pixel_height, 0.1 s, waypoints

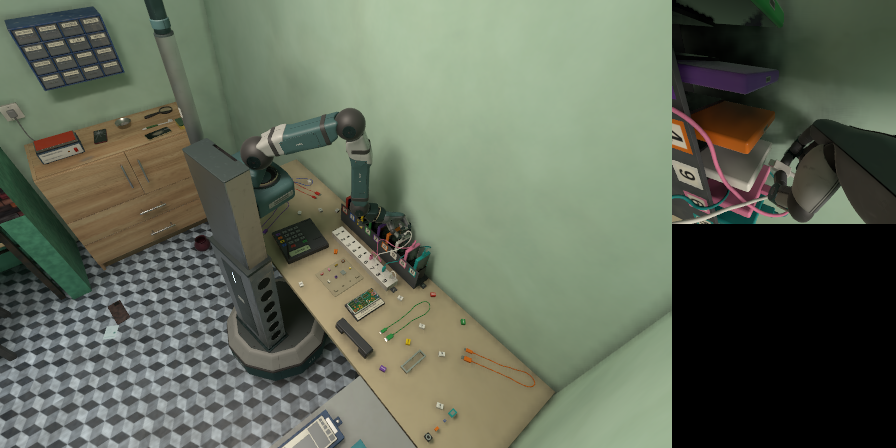R 303 1064 941, 57 57 -59, 75 -7 66, 1, tips 18 33 107, 19 54 106, 7 45 63. Base. Camera 1249, 1 73 69, 100 -1 0

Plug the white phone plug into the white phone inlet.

R406236185500500500499t503515491i504484489m500499501 B500500500
